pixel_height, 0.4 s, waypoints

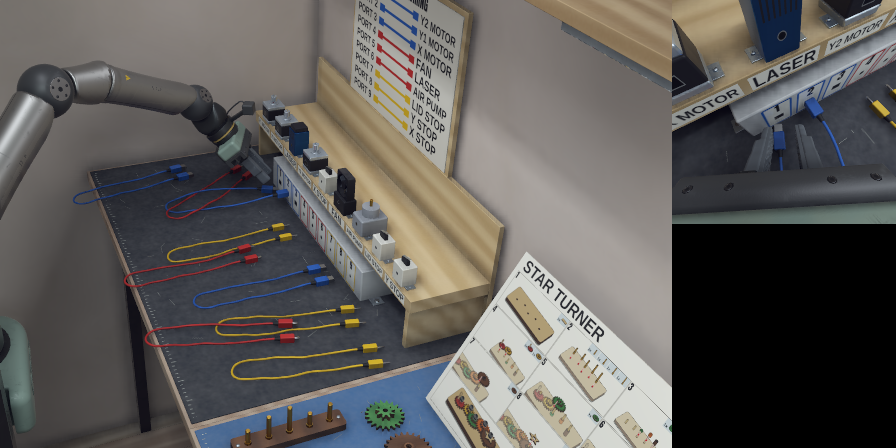R -118 972 1721, 67 74 -1, -2 0 -100, 26. Camera 1025, 2 54 84, 100 -4 0

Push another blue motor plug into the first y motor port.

R261172047500510496500
